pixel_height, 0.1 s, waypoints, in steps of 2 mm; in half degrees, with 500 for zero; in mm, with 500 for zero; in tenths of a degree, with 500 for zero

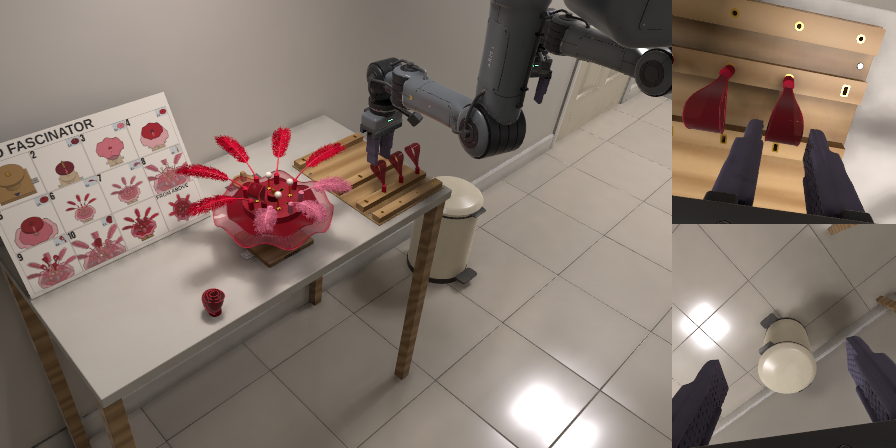R 544 741 1474, 0 100 0, -97 0 -23, 94. L 147 792 1236, 2 100 -2, -73 0 -68, 34. Base. Camera 1703, 3 63 77, 100 -5 0

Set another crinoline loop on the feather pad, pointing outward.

R520098481 L377163444500500499497 B500500500
